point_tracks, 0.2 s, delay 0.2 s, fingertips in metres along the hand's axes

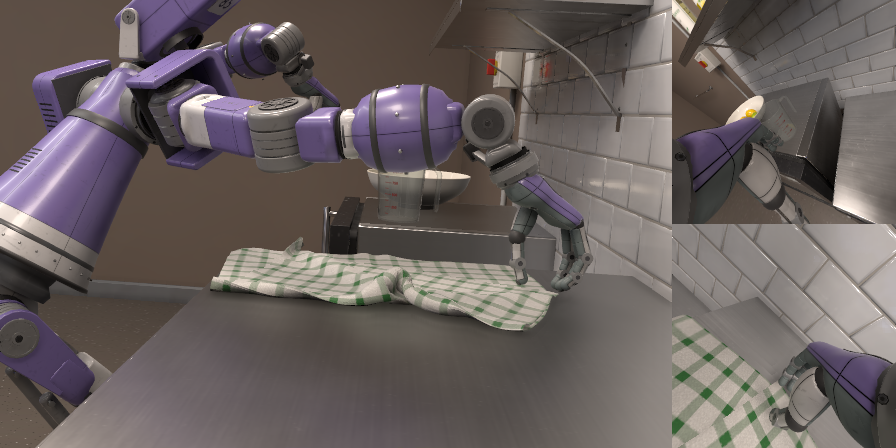R 274 72 1039, -14 99 5, 99 14 6, 34, tips 15 23 124, 21 72 125, 4 72 125, -13 73 121. L -32 -183 1682, -6 99 15, -75 6 -66, 96, tips 15 12 123, 21 -106 124, 4 -106 125, -13 -107 122. Camera 1144, 6 -99 -15
0: (553.1, 187.8, 1.033)
1: (519.7, 273.8, 1.037)
2: (559.0, 279.1, 1.040)
3 thumb: (0.015, 0.023, 0.124)
4 index: (0.021, 0.072, 0.125)
5 middle: (0.004, 0.072, 0.125)
6 ring: (-0.013, 0.073, 0.121)
10: (323.3, 82.9, 1.664)
11: (299.4, 138.4, 1.644)
12: (340.3, 139.3, 1.720)
13 thumb: (0.015, 0.012, 0.123)
14 index: (0.021, -0.106, 0.124)
15 middle: (0.004, -0.106, 0.125)
16 ring: (-0.013, -0.107, 0.122)

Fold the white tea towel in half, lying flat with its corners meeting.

0: (553.4, 192.2, 1.035)
1: (518.1, 277.3, 1.038)
2: (558.3, 283.7, 1.039)
3 thumb: (0.015, 0.022, 0.124)
4 index: (0.021, 0.072, 0.126)
10: (323.2, 82.9, 1.665)
11: (299.4, 138.4, 1.644)
12: (340.2, 139.3, 1.720)
